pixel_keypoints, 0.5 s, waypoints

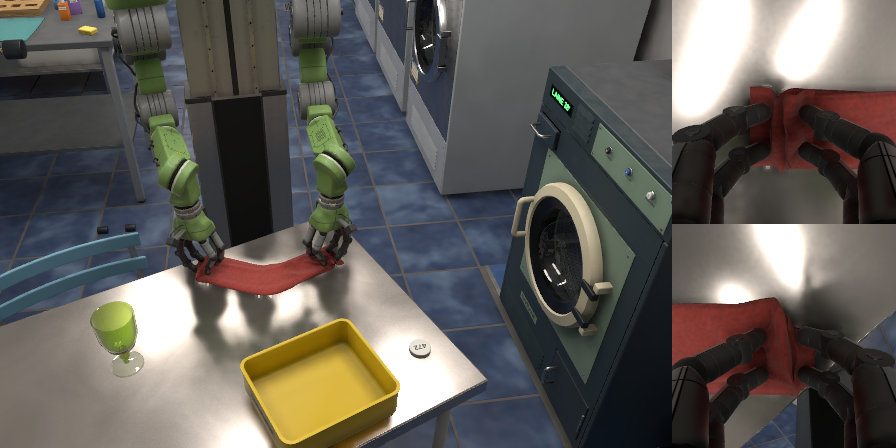R -321 96 1510, 10 81 57, -92 -14 36, 23, tips 19 -20 146, 18 18 146, -18 19 145, -18 -22 146. L -23 76 1533, -8 83 55, -80 28 -53, 22, tips 18 19 146, 18 -19 146, -18 -19 146, -18 21 146. Base. Camera 1016, 0 -79 -61

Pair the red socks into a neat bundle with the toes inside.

R360501500376562502367558498t500509500i500494501m500494501r500507501 L490488499483550503492545497t500491500i500508501m500508501r500492500 B500500500
